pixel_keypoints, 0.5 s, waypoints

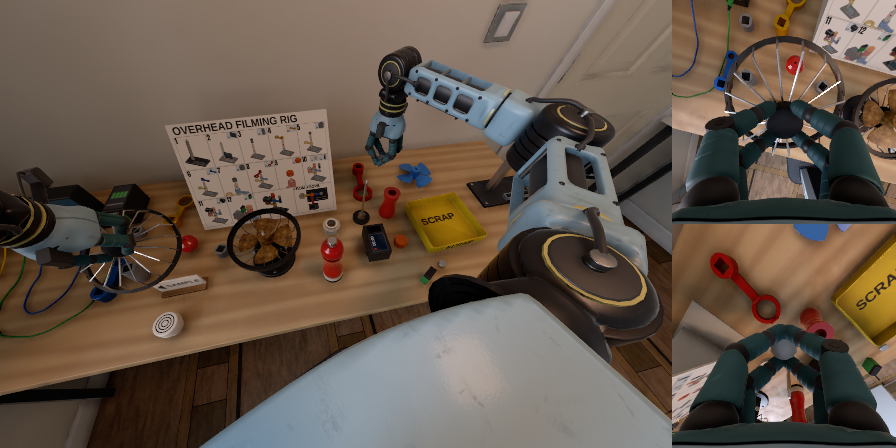R 129 -188 638, -1 59 81, 82 46 -33, 0, tips 19 -3 130, 19 5 131, -19 4 130, -19 -4 131. L -399 37 401, -17 27 95, 90 -35 26, 13, tips 20 14 129, 19 -15 130, -19 -16 130, -19 16 130. Base. Head -31 54. Camera 1386, 0 -58 -81

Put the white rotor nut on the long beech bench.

R566377694555421669559427666t499505498i500490495m500492496r500510495 L205504499284526495271533504t498479489i500534479m500535478r500465479 B500500500
